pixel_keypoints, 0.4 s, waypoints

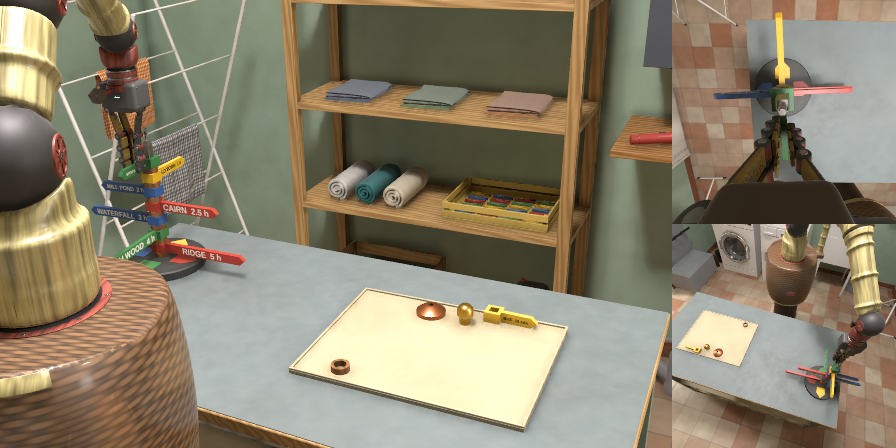R -432 -131 1719, 4 92 39, 91 12 -39, 9. Base. Camera 1619, -4 -92 -39

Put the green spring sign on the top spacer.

R292326500290406502309410498 B500500500
